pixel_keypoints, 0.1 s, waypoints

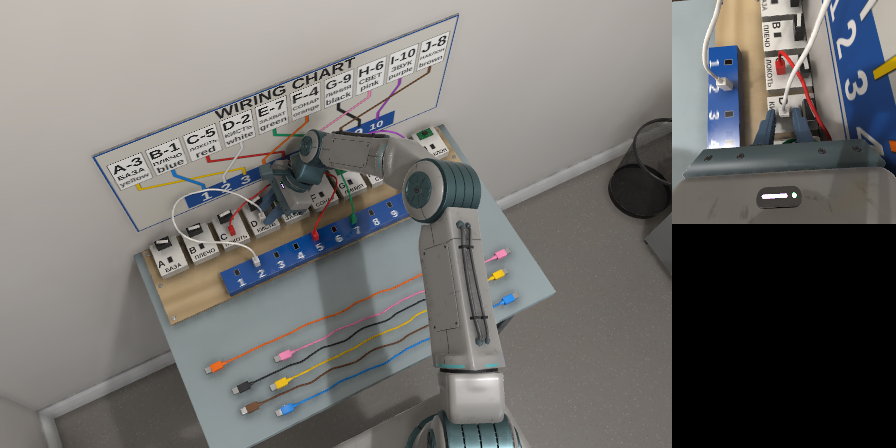R -151 -23 1452, -55 55 63, -43 -83 35, 24. Base. Camera 1358, 1 -43 -90

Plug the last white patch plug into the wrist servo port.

R458433501434493501426472500 B500500500
